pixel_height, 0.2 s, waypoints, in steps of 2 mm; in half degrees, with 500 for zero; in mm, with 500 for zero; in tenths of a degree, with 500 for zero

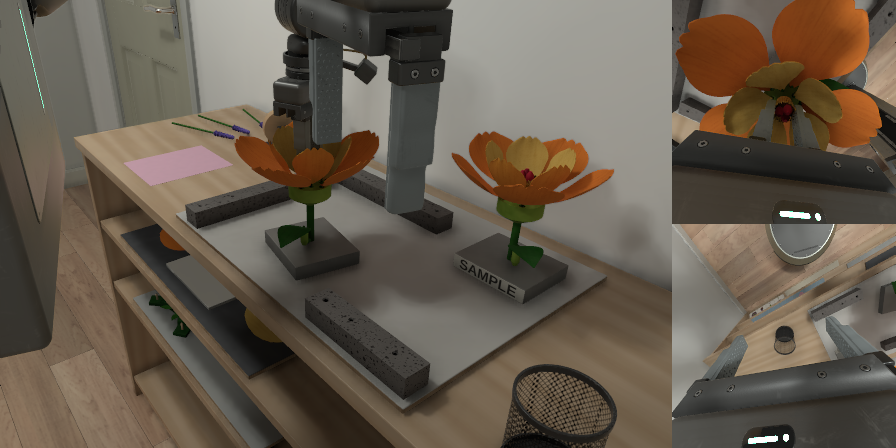R 17 128 337, 0 100 0, -37 0 93, 110. L -36 302 784, 0 100 0, -51 0 -86, 24. Base. Camera 1371, 0 47 88, 100 -1 0

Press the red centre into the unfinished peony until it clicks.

R360153621 L309159531500500500496 B500500500
